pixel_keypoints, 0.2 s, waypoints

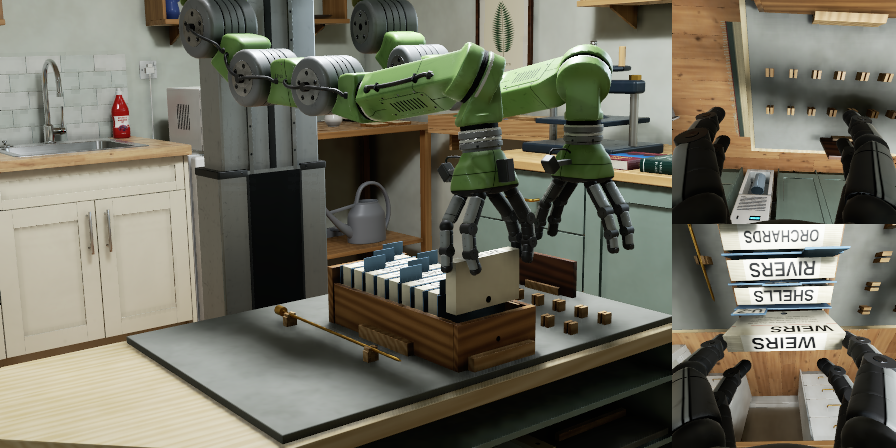R 218 45 1242, 11 99 7, 82 -13 56, 120, tips 18 -68 146, 18 68 146, -18 49 149, -18 -50 150. L 389 20 1406, 3 98 18, -58 -13 80, 126, tips 18 74 147, 18 -74 146, -18 -74 146, -18 74 146. Base. Camera 446, -3 -98 -19

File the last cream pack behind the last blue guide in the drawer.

R642422504617558508681538501t500512502i500481503r500500500 L744405500707508500781527500t500500500i500500500m500500500r500500500 B500500500
